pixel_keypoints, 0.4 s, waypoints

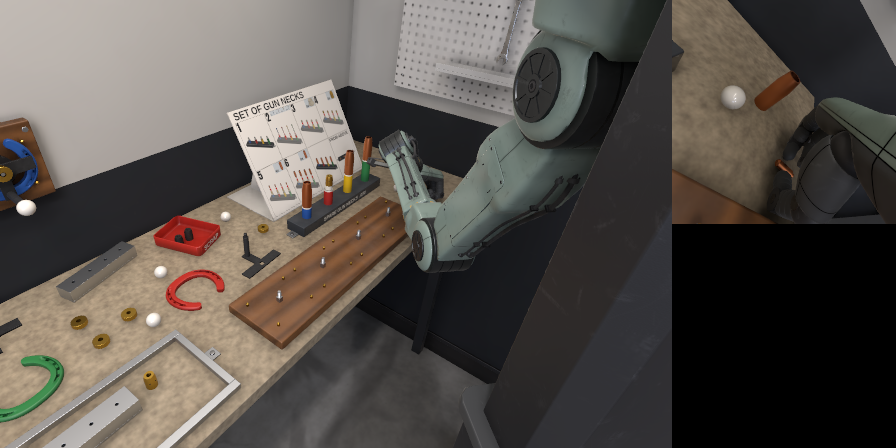R 255 -49 1215, 15 86 48, 69 -44 57, 7, tips 22 38 128, 24 75 131, 8 53 89, -14 49 79. Base. Camera 644, 5 -82 -57

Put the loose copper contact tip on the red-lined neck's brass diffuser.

R583419501584477503587473499t500505500i500492500m500500499r500500500
